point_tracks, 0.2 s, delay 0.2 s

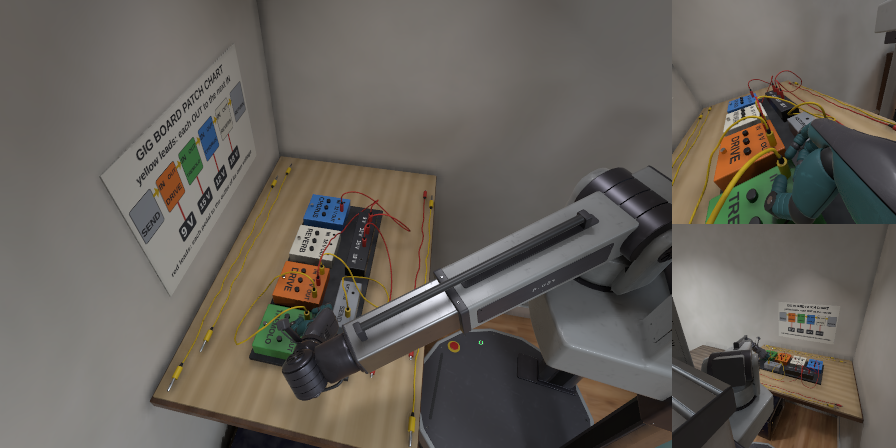R -72 222 932, -49 3 87, 79 -42 45, 9, tips 18 28 104, 18 68 105, 6 36 86, -8 31 78, -18 32 70. Base. Camera 902, -1 -69 -72
0: (328.5, 324.9, 0.827)
1: (299.9, 318.1, 0.925)
2: (310.0, 311.7, 0.939)
3: (0.018, 0.028, 0.104)
4: (0.018, 0.068, 0.105)
5: (0.006, 0.036, 0.086)
6: (-0.008, 0.031, 0.078)
7: (-0.018, 0.032, 0.070)
base: (0.000, 0.000, 0.000)

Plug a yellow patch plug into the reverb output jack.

0: (337.0, 326.4, 0.806)
1: (304.4, 319.7, 0.900)
2: (314.4, 312.8, 0.915)
3: (0.018, 0.027, 0.104)
4: (0.017, 0.068, 0.105)
7: (-0.018, 0.033, 0.071)
